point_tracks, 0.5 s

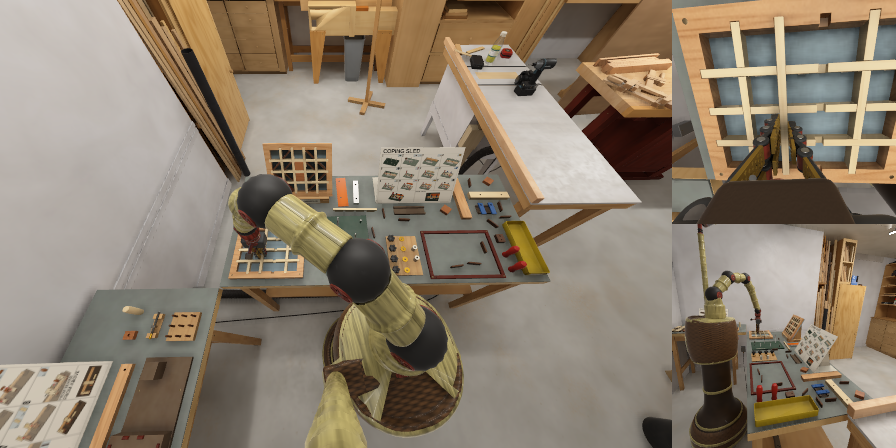R -350 141 1060, -7 50 86, 100 2 7, 11. Base. Camera 1887, 1 -50 -87
0: (254.9, 242.0, 0.957)
1: (257.7, 252.7, 1.059)
2: (264.4, 252.8, 1.061)
base: (0.000, 0.000, 0.000)

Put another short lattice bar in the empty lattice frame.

0: (253.0, 242.7, 0.960)
1: (258.7, 253.3, 1.064)
2: (263.0, 253.2, 1.065)
